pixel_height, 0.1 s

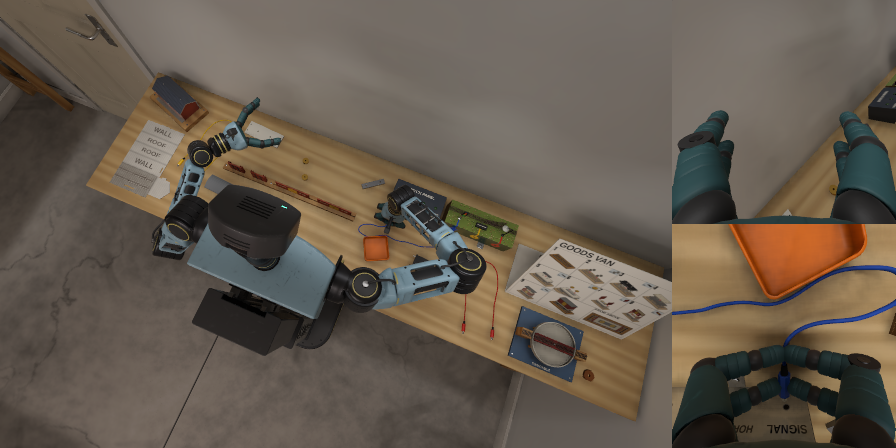R 207 1270 347, -1 100 -4, -92 0 38, 0, tips 19 -5 108, 19 6 108, -19 11 108, -19 -10 108. L -213 991 584, 86 7 51, 46 35 -82, 112, tips 19 66 131, 19 -66 131, -19 -66 131, -19 66 131. Base. Camera 1294, 1 97 25, 100 -1 0

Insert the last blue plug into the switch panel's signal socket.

R389219019500500500501t500508493i500487489m500485488r500515488 L265122303 B500500500
